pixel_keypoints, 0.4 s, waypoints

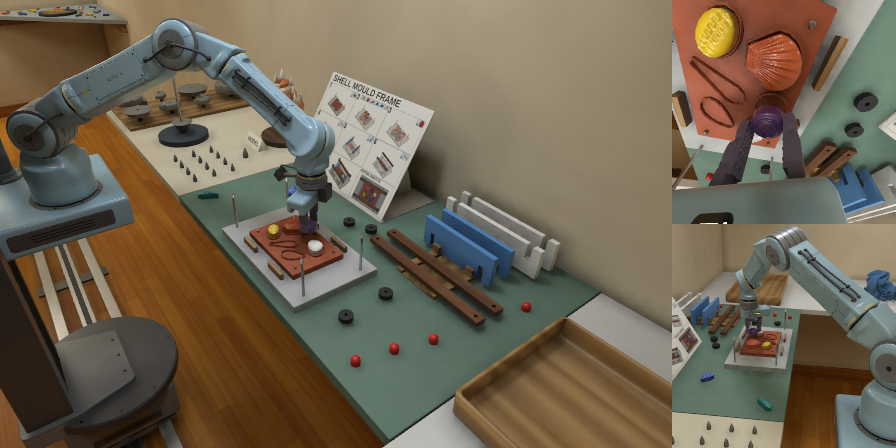R -54 -13 1080, -1 84 55, 42 -50 76, 34. Base. Camera 657, 0 -84 -55

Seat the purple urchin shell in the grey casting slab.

R475430505474502518478496493
